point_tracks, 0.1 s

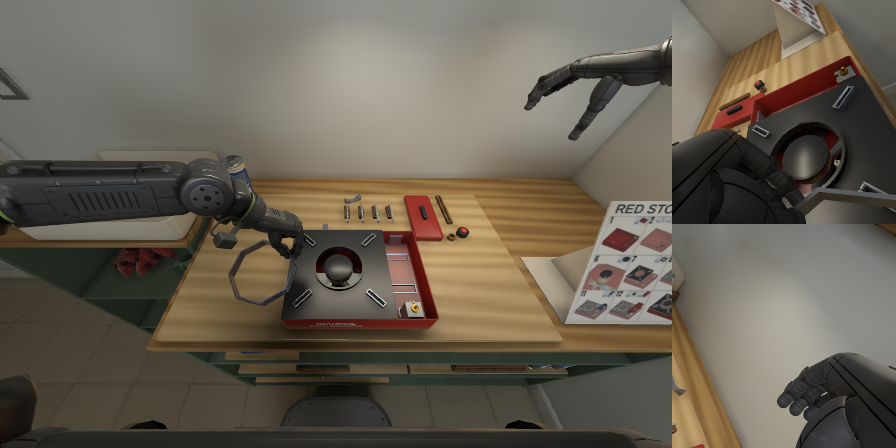R 359 -184 379, -16 44 88, -50 -80 31, 71, tips 6 -12 102, 17 71 105, 3 73 105, -11 77 102, -23 76 91. L -94 61 466, 2 76 65, -92 26 -28, 0, tips 13 -33 104, 20 -45 105, 3 -43 105, -8 -35 47, -18 -35 43. Base. Head 0 48. Camera 566, 0 -67 -74
0: (644.5, 28.6, 0.274)
1: (569.3, 132.6, 0.365)
2: (526.0, 97.3, 0.394)
3: (0.006, -0.012, 0.102)
4: (0.017, 0.071, 0.105)
5: (0.003, 0.073, 0.105)
6: (-0.011, 0.077, 0.102)
7: (-0.023, 0.076, 0.091)
10: (279.7, 205.6, 0.389)
11: (285.1, 253.8, 0.463)
12: (294.5, 251.0, 0.469)
13: (0.013, -0.033, 0.104)
14: (0.020, -0.045, 0.105)
15: (0.003, -0.043, 0.105)
16: (-0.008, -0.035, 0.047)
17: (-0.018, -0.035, 0.043)
base: (0.000, 0.000, 0.000)
head: (0.000, 0.836)

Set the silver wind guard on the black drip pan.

0: (644.3, 29.1, 0.274)
1: (569.1, 132.7, 0.366)
2: (526.1, 97.6, 0.394)
5: (0.003, 0.074, 0.105)
6: (-0.011, 0.077, 0.103)
7: (-0.023, 0.075, 0.092)
10: (319.9, 198.7, 0.393)
11: (317.8, 246.6, 0.469)
12: (326.7, 243.9, 0.475)
13: (0.014, -0.054, 0.095)
14: (0.018, -0.037, 0.101)
15: (0.004, -0.035, 0.100)
